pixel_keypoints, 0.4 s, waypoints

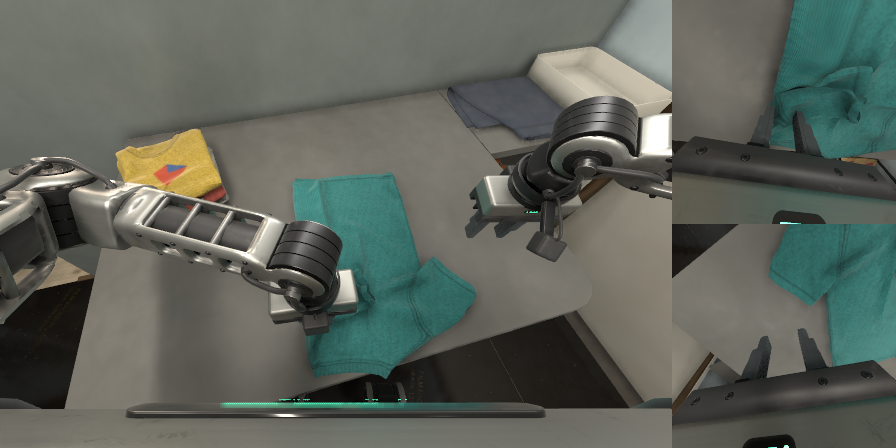R 248 9 457, 0 44 90, -100 1 0, 39. L -31 150 451, -1 56 83, 99 -12 9, 27. Base. Head 0 56. Camera 1277, 0 -56 -83

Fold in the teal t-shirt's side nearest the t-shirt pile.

R694447500 L477597500492634499470639501 E500499
